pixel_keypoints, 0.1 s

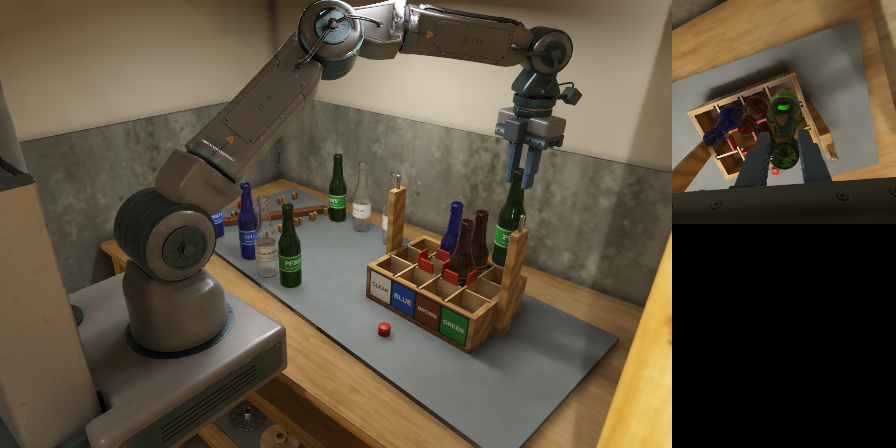R 338 -84 894, 0 89 45, 49 39 -78, 26. Base. Camera 1477, 0 -90 -44

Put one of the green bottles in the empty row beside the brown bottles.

R693337502677431491685436513 B500500500
